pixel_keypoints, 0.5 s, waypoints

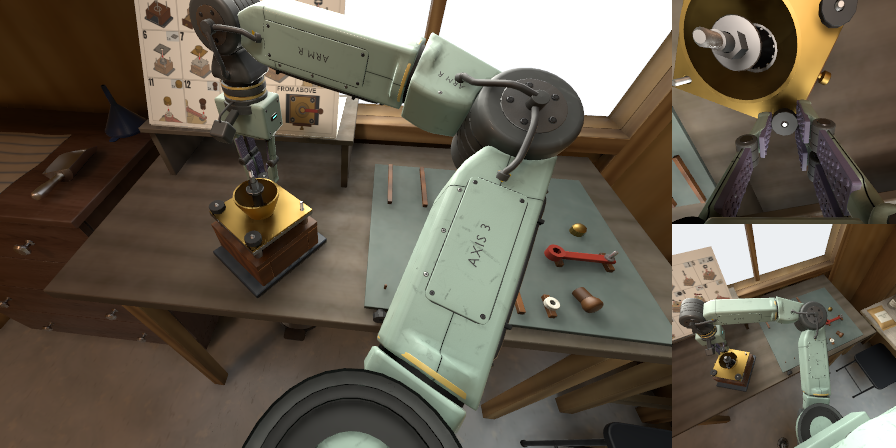R -136 -96 555, 0 67 75, -93 -27 23, 24. Base. Camera 487, 0 -67 -75

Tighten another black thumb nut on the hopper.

R414333499427428497427418503 B500500500
